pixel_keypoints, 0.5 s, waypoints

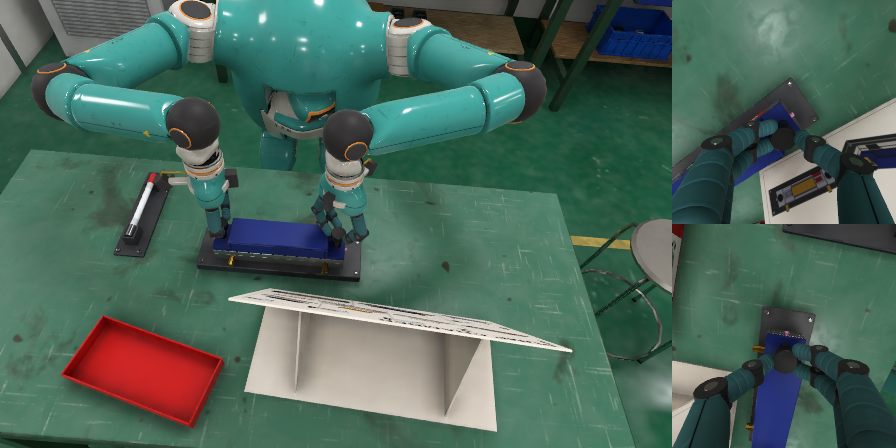R -214 -3 795, -6 59 81, -15 -81 57, 18, tips 0 -19 145, 12 17 146, -12 17 146. L 7 14 798, -4 59 81, 73 57 -38, 18, tips 0 19 145, 12 -15 146, -12 -18 146. Base. Camera 757, 6 -59 -81

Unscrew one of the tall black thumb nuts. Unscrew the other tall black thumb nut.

R372430500392508502377484498t500495500i500505500m500504500 L505446501513512509489506494t500505500i500495500m500495500 B500500500
